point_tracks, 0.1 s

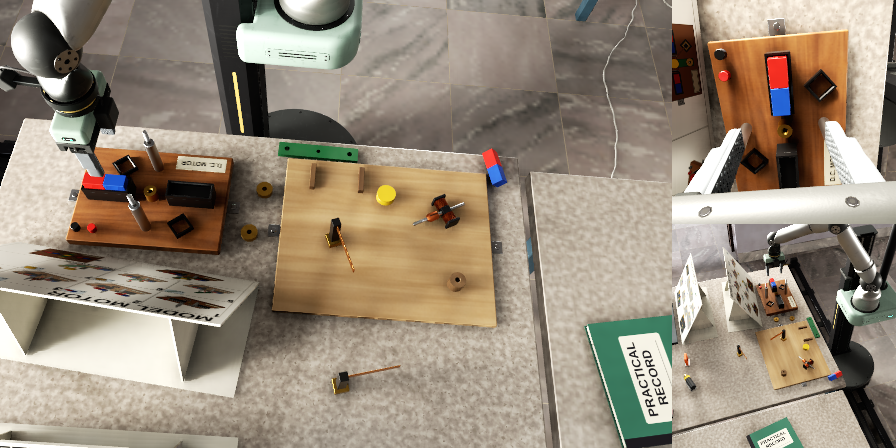R -365 -117 890, -8 44 89, 5 -89 44, 68. Base. Camera 923, 6 -44 -90
0: (74.9, 98.6, 0.783)
1: (93.7, 171.7, 0.871)
2: (106.6, 124.5, 0.909)
base: (0.000, 0.000, 0.000)

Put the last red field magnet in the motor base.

0: (120.7, 90.8, 0.780)
1: (128.4, 173.1, 0.860)
2: (142.4, 111.4, 0.913)
